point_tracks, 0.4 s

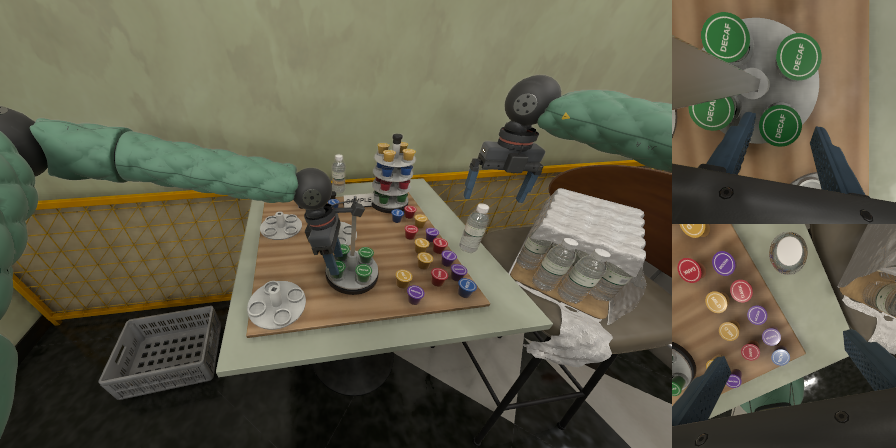R 378 -70 640, 0 81 59, 99 8 -11, 110. L 0 94 675, 25 80 54, -16 58 -80, 55. Base. Camera 566, 0 -81 -59
0: (512.7, 144.7, 0.570)
1: (464.8, 192.1, 0.648)
2: (522.3, 195.8, 0.633)
10: (321.9, 221.9, 0.611)
11: (332.6, 271.0, 0.646)
12: (337.3, 250.4, 0.705)
base: (0.000, 0.000, 0.000)

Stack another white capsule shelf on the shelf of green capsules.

0: (512.3, 144.6, 0.569)
1: (464.4, 192.0, 0.647)
2: (521.9, 195.6, 0.633)
10: (294.1, 215.0, 0.588)
11: (311.7, 265.7, 0.615)
12: (321.8, 247.9, 0.665)
